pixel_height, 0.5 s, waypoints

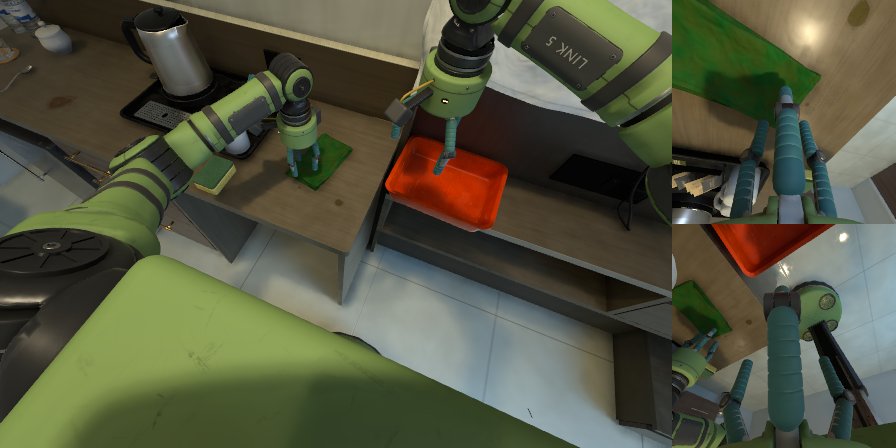R 156 353 350, 0 100 0, 92 0 -40, 102. L -83 539 472, -1 100 -2, 39 -1 -92, 47. Camera 586, 0 87 49, 100 0 0

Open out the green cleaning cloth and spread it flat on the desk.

R426146233500500500501 L303174011500501501485
